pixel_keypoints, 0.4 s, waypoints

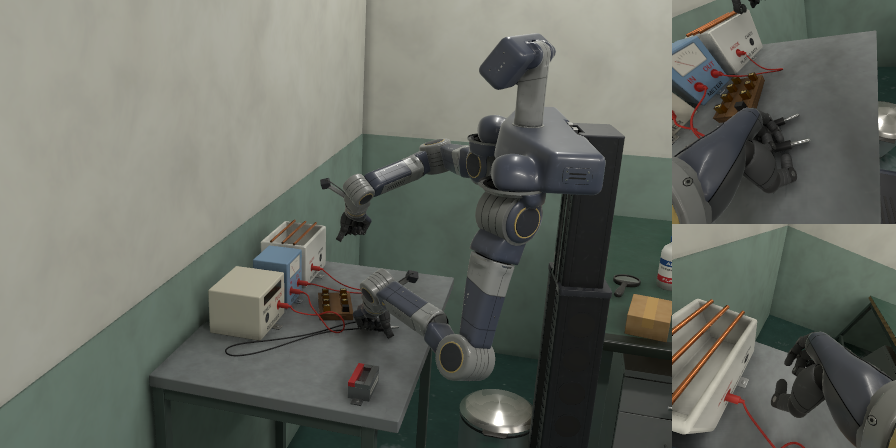R 20 43 2161, -34 84 42, 36 -30 88, 12, tips 17 27 106, 17 66 107, 6 43 74, -10 40 66, -21 39 59. L 123 281 1896, 29 85 44, 43 30 -85, 10, tips 18 -29 106, 18 -64 107, 6 -43 75, -10 -41 66, -22 -40 60. Base. Camera 874, 2 -95 -32

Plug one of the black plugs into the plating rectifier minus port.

R520469500504522502507519498t499500500i500501500m500500500r500501499l500500500 L534606500548665502545659499t500496500i501507500m500500500r500500500l500500500
